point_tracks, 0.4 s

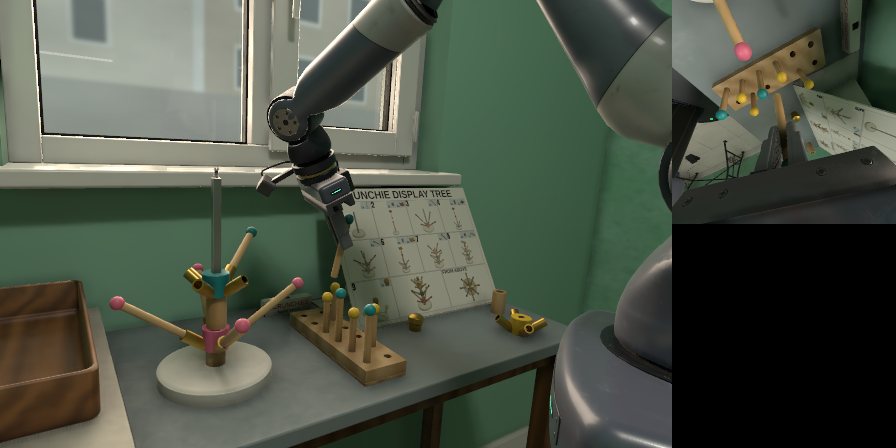R 12 26 756, 32 85 42, -40 -28 87, 11. Camera 357, 5 -98 -17
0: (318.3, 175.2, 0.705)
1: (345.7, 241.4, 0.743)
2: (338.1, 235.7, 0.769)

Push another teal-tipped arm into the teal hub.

0: (328.4, 153.2, 0.638)
1: (322.9, 233.7, 0.669)
2: (323.0, 229.0, 0.688)
